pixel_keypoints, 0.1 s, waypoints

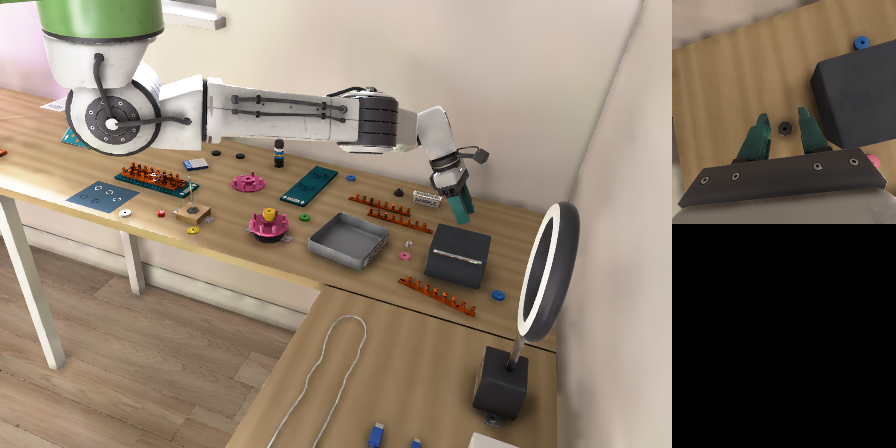R 305 -25 1184, 40 87 30, -43 46 -77, 40. Base. Camera 684, 7 -83 -55

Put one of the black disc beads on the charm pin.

R609421504629480505623497505 B500500500
